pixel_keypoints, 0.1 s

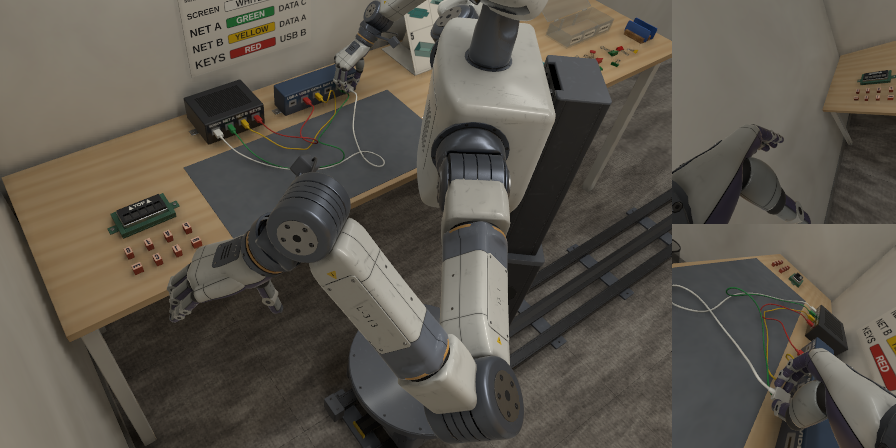R 41 -426 1742, -4 66 75, -83 40 -39, 14, tips 15 32 124, 24 61 125, 6 61 125, -10 43 56, -22 42 51. L -136 99 729, -4 66 75, 99 10 -4, 96, tips 15 12 123, 21 -106 124, 4 -106 125, -13 -107 122, -28 -104 102. Base. Camera 1097, 4 -66 -75

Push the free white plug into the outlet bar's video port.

R516242503516291501511294504t504526490i498488495m499488495r500499500l500500500 L384525500 B500500500
